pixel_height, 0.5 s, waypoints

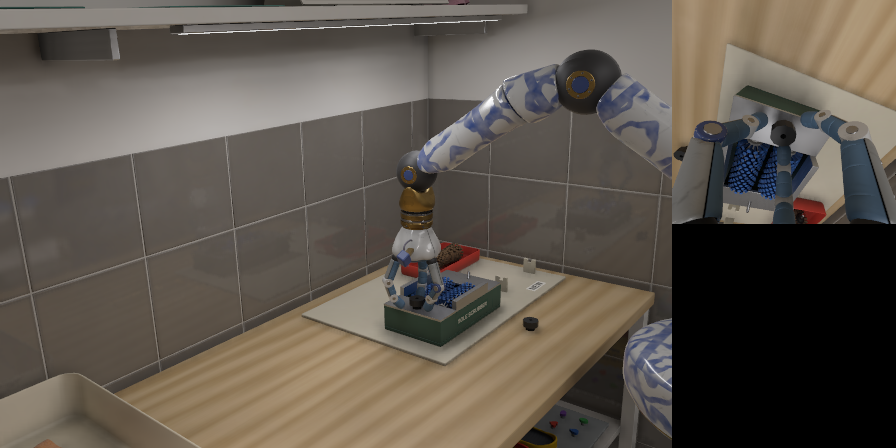R 132 503 1169, -1 100 1, -63 -2 78, 43, tips 0 -29 146, 26 15 147, -26 15 147. Base. Camera 586, -1 28 96, 100 4 0

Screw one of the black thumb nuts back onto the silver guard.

R416299082502365499501t500500500i501500500m500500500 B500500500
